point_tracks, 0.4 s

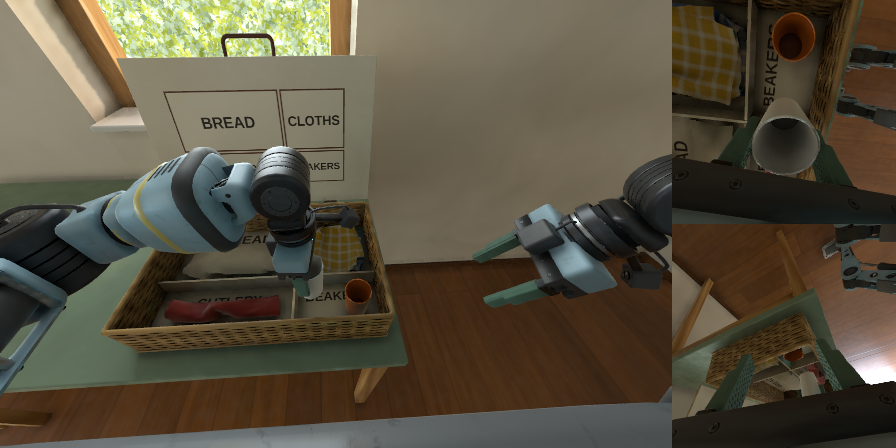R 246 85 362, -47 55 69, -21 70 -69, 72. L -57 97 425, 5 70 71, -5 71 -70, 56. Base. Head -3 46. Camera 532, 0 -70 -72
0: (578.2, 238.6, 0.279)
1: (480.7, 253.0, 0.394)
2: (495.6, 302.2, 0.330)
10: (294.1, 231.1, 0.340)
11: (302.2, 292.5, 0.399)
12: (307.9, 257.4, 0.452)
base: (0.000, 0.000, 0.000)
head: (-0.052, 0.797)

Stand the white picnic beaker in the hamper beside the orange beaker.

0: (578.0, 238.2, 0.278)
1: (480.4, 252.9, 0.393)
2: (495.4, 302.1, 0.330)
10: (307.0, 248.8, 0.375)
11: (313.0, 302.3, 0.434)
12: (316.8, 269.7, 0.486)
head: (-0.050, 0.795)
